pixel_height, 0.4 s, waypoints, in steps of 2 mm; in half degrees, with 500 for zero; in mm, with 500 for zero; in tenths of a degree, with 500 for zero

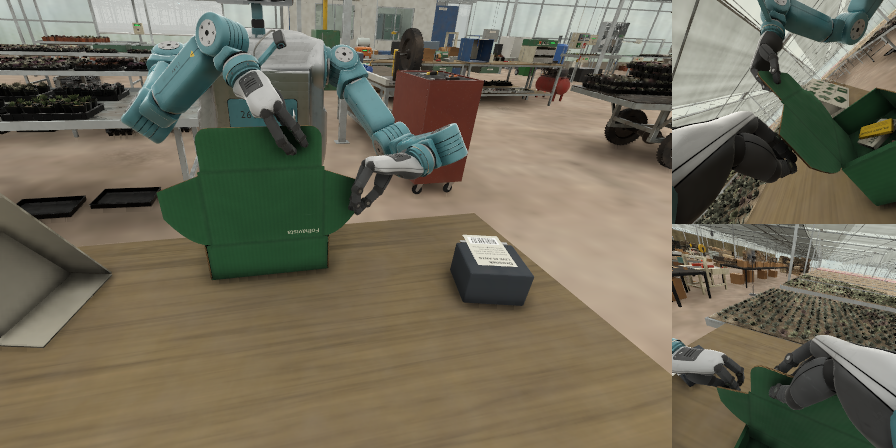R -64 180 602, 52 85 10, 18 1 -98, 0, tips 17 38 124, 27 49 124, 3 51 125. L 50 297 596, -50 82 -29, 70 57 42, 0, tips 15 -41 124, 21 -51 126, 4 -49 125. Base. Camera 1287, 2 49 87, 100 -3 0

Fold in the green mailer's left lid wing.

R296149548499500500500t501526488i493485492m502492496 L356204495500500500501t501497499i499503499m500501500 B500500500
